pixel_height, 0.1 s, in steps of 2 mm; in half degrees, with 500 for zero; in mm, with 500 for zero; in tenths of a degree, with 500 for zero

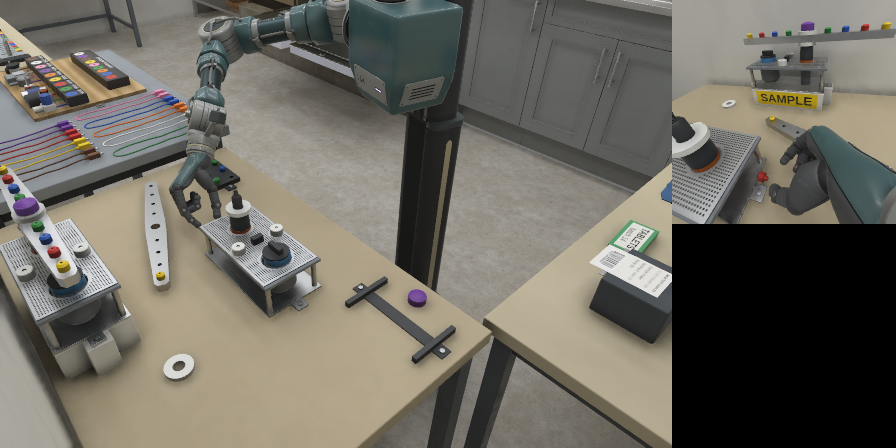R -275 611 832, 42 77 -48, -76 1 -65, 17, tips 15 24 124, 15 69 125, 6 44 74, -10 40 66, -21 39 59. Base. Camera 1458, -1 60 80, 100 1 0

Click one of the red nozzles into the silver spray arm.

R205218423501501499499t500502500i500499500m500500500r500500500l500500500 B500500500
